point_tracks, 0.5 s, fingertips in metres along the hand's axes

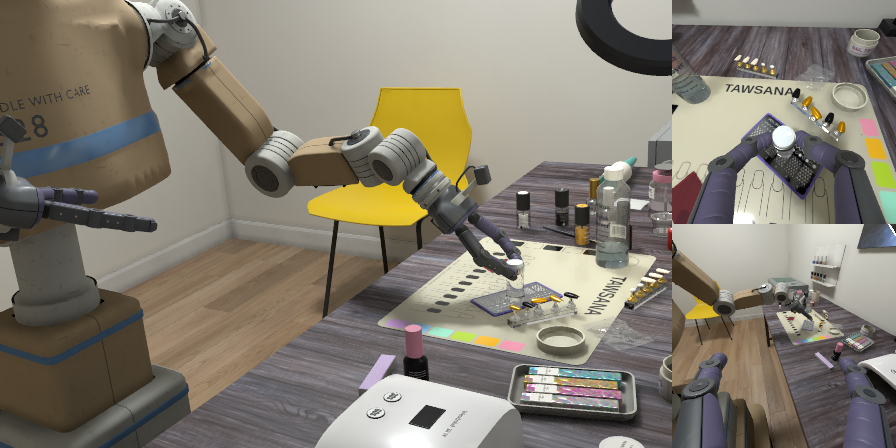R -252 -16 883, 74 7 67, 64 23 -73, 126, tips 0 -74 146, 0 74 147. L 259 62 1150, 71 69 -11, -44 31 -84, 22, tips 0 19 146, 0 -19 147. Camera 496, -9 -95 -31
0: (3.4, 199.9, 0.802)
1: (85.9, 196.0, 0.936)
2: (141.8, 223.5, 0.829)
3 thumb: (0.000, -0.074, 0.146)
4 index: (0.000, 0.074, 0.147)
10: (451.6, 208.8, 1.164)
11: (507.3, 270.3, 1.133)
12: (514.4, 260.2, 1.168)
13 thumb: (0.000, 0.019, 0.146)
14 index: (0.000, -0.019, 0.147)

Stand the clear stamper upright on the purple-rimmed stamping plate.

0: (3.3, 199.7, 0.803)
1: (85.8, 195.9, 0.936)
2: (141.7, 223.4, 0.829)
10: (451.4, 209.1, 1.163)
11: (506.4, 271.7, 1.129)
12: (514.8, 259.6, 1.170)
13 thumb: (0.000, 0.024, 0.146)
14 index: (0.000, -0.024, 0.147)
